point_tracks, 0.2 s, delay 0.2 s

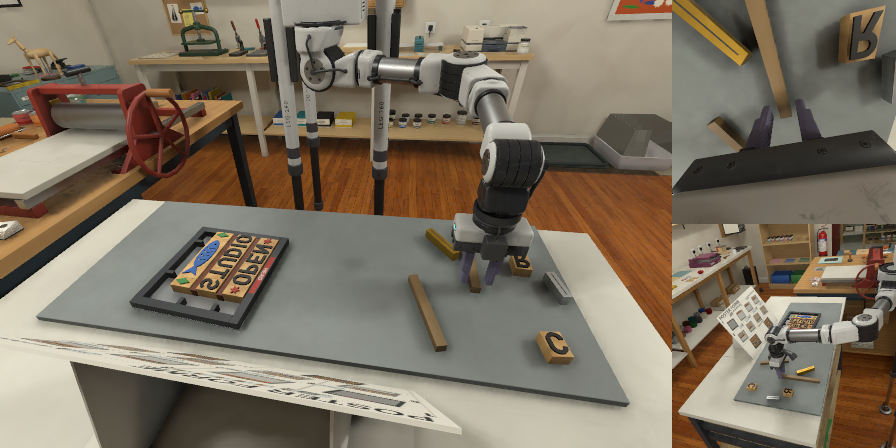R 257 95 578, 4 81 59, 98 7 -18, 32. Base. Camera 469, -4 -81 -59
0: (492.2, 221.6, 0.508)
1: (460.8, 273.5, 0.583)
2: (491.2, 276.4, 0.574)
base: (0.000, 0.000, 0.000)

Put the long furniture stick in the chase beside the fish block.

0: (490.5, 226.9, 0.514)
1: (461.6, 277.8, 0.588)
2: (488.0, 280.4, 0.580)
